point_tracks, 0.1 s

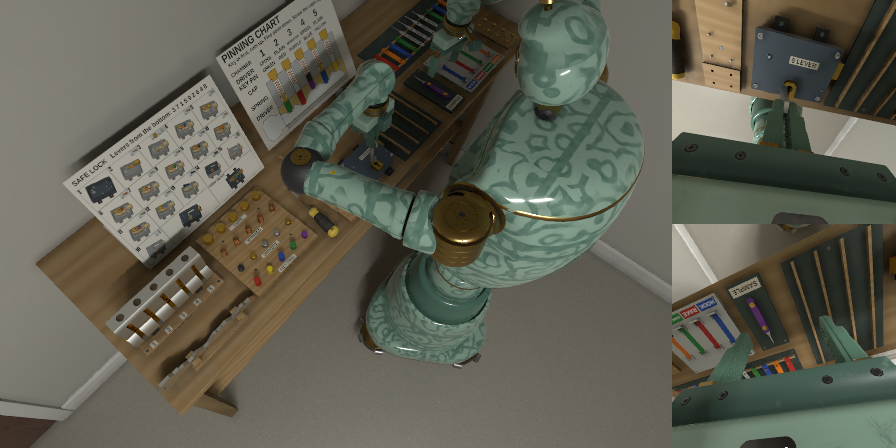R 302 -451 1248, -4 44 89, -75 58 -32, 83. L 96 -217 1164, 4 51 86, 65 -67 37, 5. Base. Camera 1950, 4 -45 -89
0: (453.7, 27.8, 1.141)
1: (454.2, 55.2, 1.264)
2: (429.5, 72.0, 1.232)
10: (372.8, 107.1, 1.061)
11: (374.2, 137.7, 1.169)
12: (368.4, 143.4, 1.160)
base: (0.000, 0.000, 0.000)

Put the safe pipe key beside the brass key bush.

0: (453.7, 27.8, 1.140)
1: (454.1, 55.2, 1.264)
2: (429.5, 72.0, 1.232)
10: (377.0, 108.6, 1.072)
11: (378.0, 139.6, 1.178)
12: (373.4, 144.2, 1.171)
